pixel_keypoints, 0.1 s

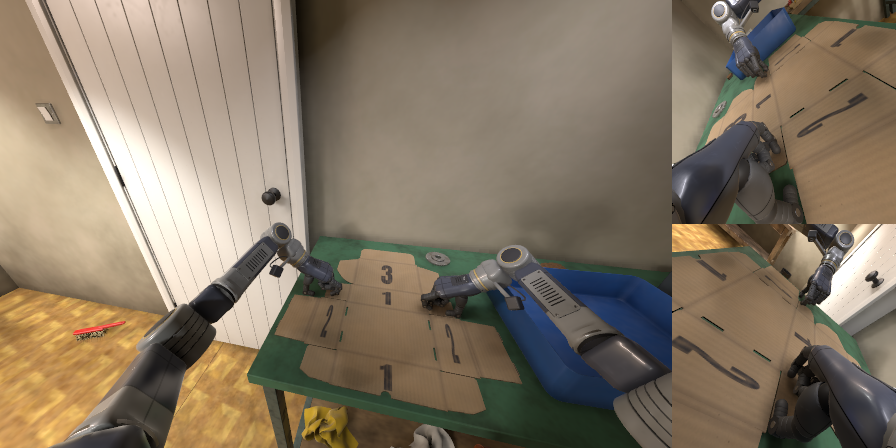R 294 254 635, -10 87 49, -96 -22 19, 17, tips 18 28 105, 16 78 107, 6 44 74, -10 40 66, -22 39 59. L -41 223 695, 8 88 46, -99 2 12, 29, tips 17 -17 106, 16 -78 107, 6 -44 74, -10 -40 66, -22 -39 59. Base. Head 12 27. Camera 510, 0 -89 -45

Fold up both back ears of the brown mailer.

R618594523615645515591635523t497472502i500500500m500500500r500500500l500500500 L483568522478613518497613516t497501501m500500500l500500500 B500500500
